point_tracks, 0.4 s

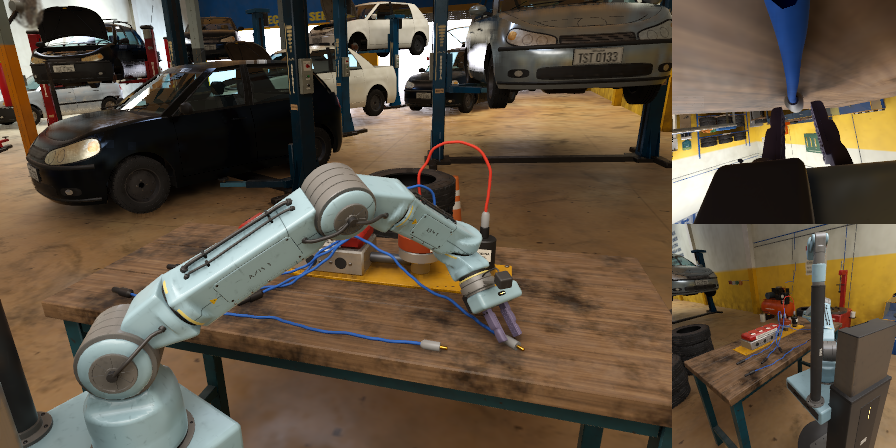R 313 208 879, 36 87 -32, 87 -20 45, 27. Base. Camera 529, -5 -94 -33
0: (472.4, 275.6, 0.918)
1: (492.6, 337.5, 0.868)
2: (510.5, 329.9, 0.890)
base: (0.000, 0.000, 0.000)

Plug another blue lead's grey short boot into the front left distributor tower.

0: (472.2, 279.3, 0.921)
1: (492.5, 341.3, 0.871)
2: (510.3, 333.5, 0.893)
